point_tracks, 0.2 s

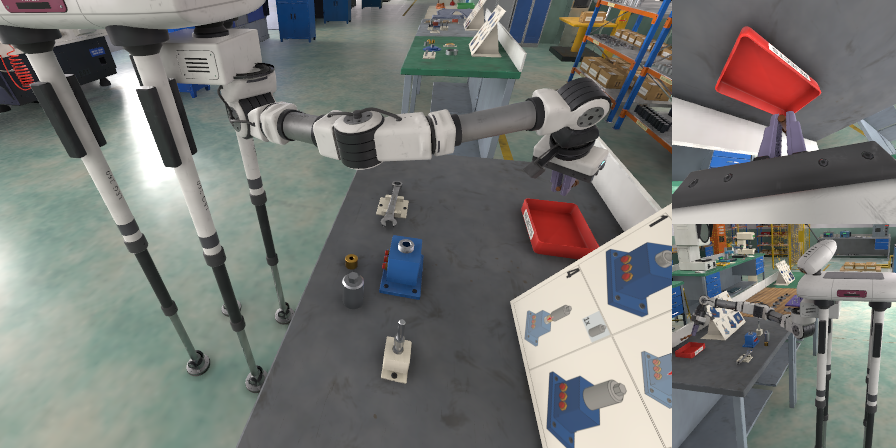R 485 -79 719, 38 53 76, -61 -48 63, 9. Base. Camera 520, -3 -79 -61
0: (568.9, 147.4, 0.627)
1: (567.2, 189.0, 0.710)
2: (553.4, 183.6, 0.728)
base: (0.000, 0.000, 0.000)

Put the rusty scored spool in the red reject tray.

0: (564.2, 168.1, 0.658)
1: (566.1, 202.1, 0.741)
2: (556.9, 198.1, 0.755)
